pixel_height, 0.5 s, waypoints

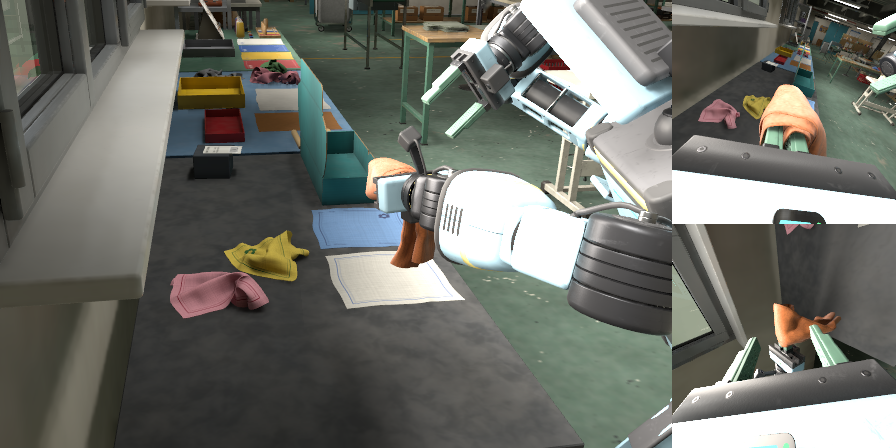R 181 280 1115, -70 64 -32, 58 77 26, 70. L 92 367 1031, -29 18 94, 95 -3 30, 5. Base. Camera 710, 1 40 92, 100 -2 0

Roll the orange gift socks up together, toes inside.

R442113431 L390179345502499496502 B500500500
